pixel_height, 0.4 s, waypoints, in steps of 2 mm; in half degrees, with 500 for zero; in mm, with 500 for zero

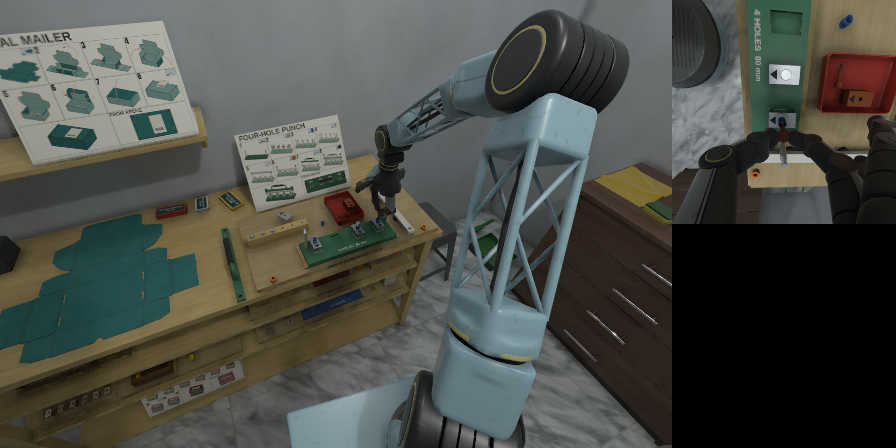R 151 704 767, -3 100 6, -39 -6 92, 9, tips 0 -18 175, 30 112 167, 0 14 177, -30 110 169. Camera 1635, 0 71 70, 100 0 0

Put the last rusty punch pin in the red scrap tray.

R373200478500500496491t500511496i500488507m500482492r500492505
